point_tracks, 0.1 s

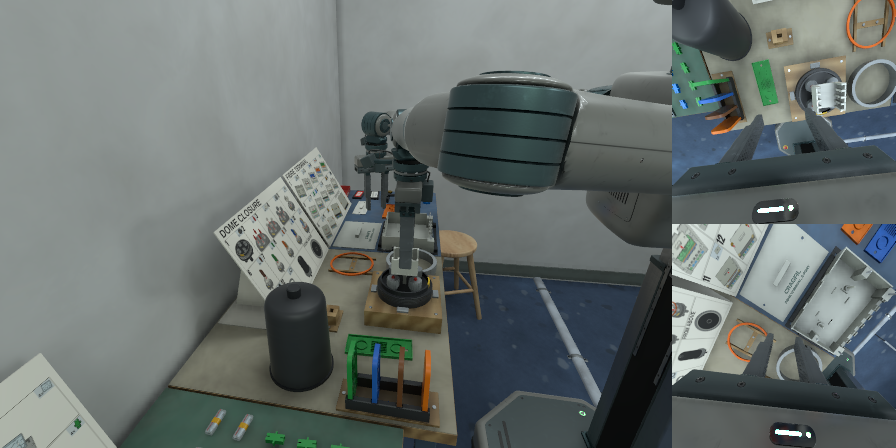R 131 -62 1167, 4 91 41, 98 -11 16, 39. L 151 60 759, 4 91 42, 24 -42 88, 77. Base. Camera 601, -4 -91 -41
0: (375.1, 168.5, 1.117)
1: (366.1, 205.1, 1.162)
2: (383.6, 203.2, 1.171)
10: (408.0, 198.7, 0.709)
11: (406.9, 240.7, 0.802)
12: (404.1, 263.1, 0.717)
base: (0.000, 0.000, 0.000)

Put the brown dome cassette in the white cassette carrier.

0: (375.1, 168.5, 1.118)
1: (366.1, 205.1, 1.162)
2: (383.6, 203.1, 1.172)
10: (407.5, 217.1, 0.656)
11: (406.5, 260.1, 0.749)
12: (403.5, 286.5, 0.663)
